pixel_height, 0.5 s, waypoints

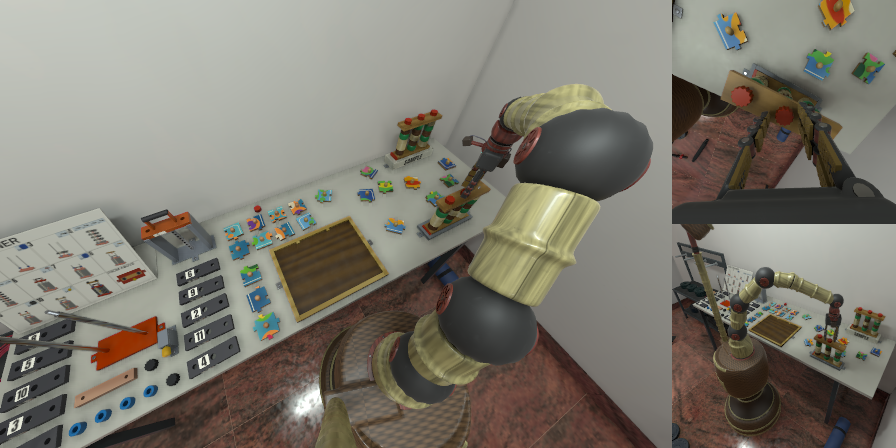R 475 601 556, 1 100 0, 55 0 84, 46. Base. Head -9 56. Camera 823, 0 83 56, 100 0 0

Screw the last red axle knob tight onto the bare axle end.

R446178260500472501500 B500500500
